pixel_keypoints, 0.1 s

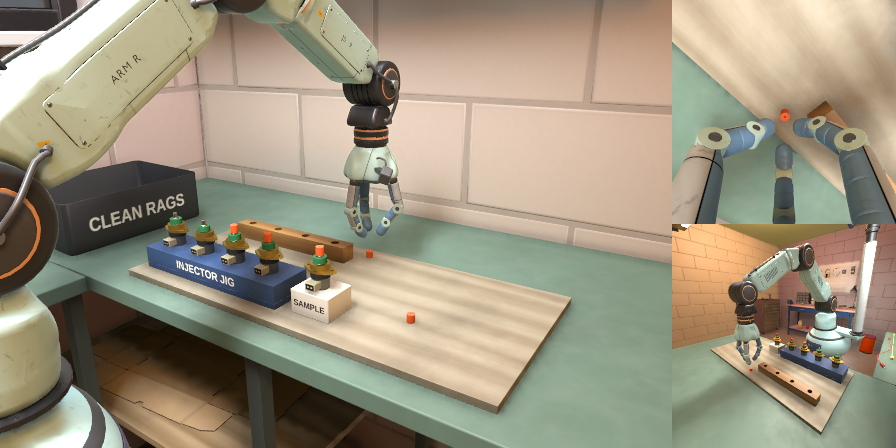R 62 5 984, 1 95 31, -95 -9 30, 22, tips 0 -19 147, 16 9 147, -16 9 147. Base. Camera 398, -2 -94 -33

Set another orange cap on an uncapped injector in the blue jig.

R533405500544504501522501501t500500500i500500500m500500500 B500500500
